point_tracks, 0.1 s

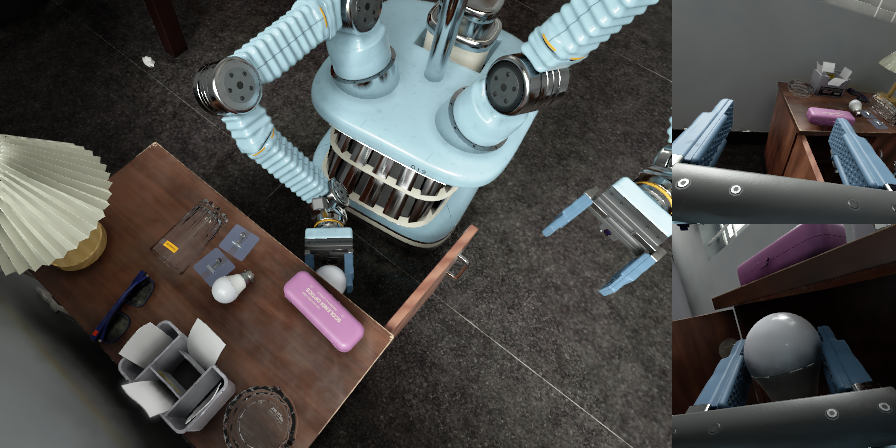R -13 115 838, 2 76 -65, -100 2 -1, 64. L 335 43 604, -81 56 -18, -59 -75 31, 94. Camera 1184, 2 -44 -90
0: (327.9, 234.2, 0.916)
1: (350.6, 283.1, 0.839)
2: (306.2, 284.0, 0.838)
10: (641.6, 205.9, 0.625)
11: (550.2, 223.4, 0.621)
12: (613.9, 287.9, 0.586)

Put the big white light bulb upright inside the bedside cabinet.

0: (319.9, 250.2, 0.919)
1: (333.4, 299.4, 0.831)
2: (291.3, 296.2, 0.837)
10: (641.3, 206.1, 0.626)
11: (550.1, 223.7, 0.622)
12: (613.8, 288.0, 0.586)
